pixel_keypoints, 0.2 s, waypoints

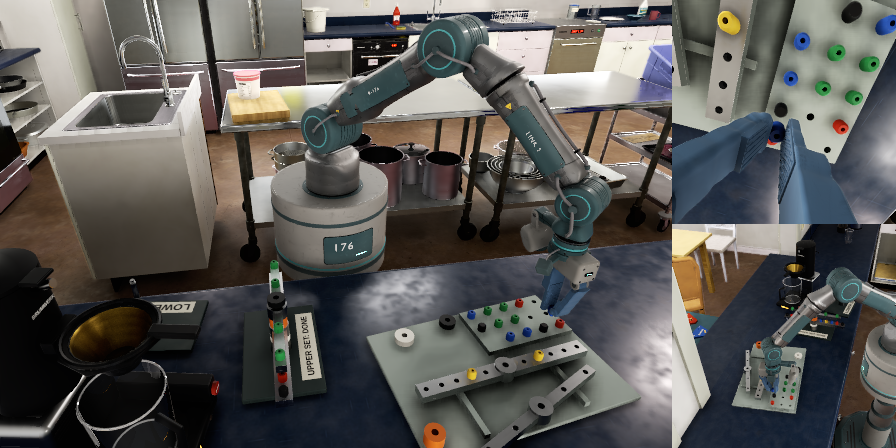R 448 169 937, 2 85 52, -29 -50 82, 13. Base. Camera 720, -1 -86 -52

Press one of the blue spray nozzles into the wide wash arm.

R729570448718647456711636445 B500500500
